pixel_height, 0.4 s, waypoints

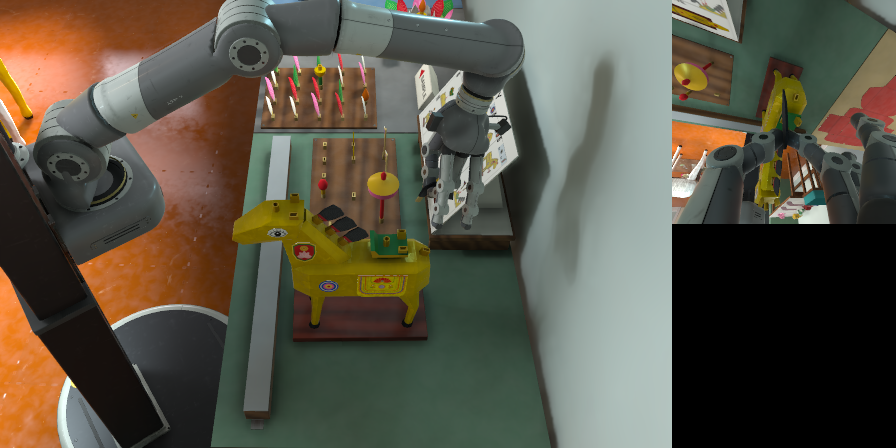R 173 890 815, -29 94 -20, 28 -11 -95, 0, tips 0 -11 175, 30 95 176, 0 8 177, -30 95 177. Base. Camera 1266, -1 78 63, 100 1 0

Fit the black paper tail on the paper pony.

R445225306496524499500t500518490i500500500m500471483r500500500 B500500500
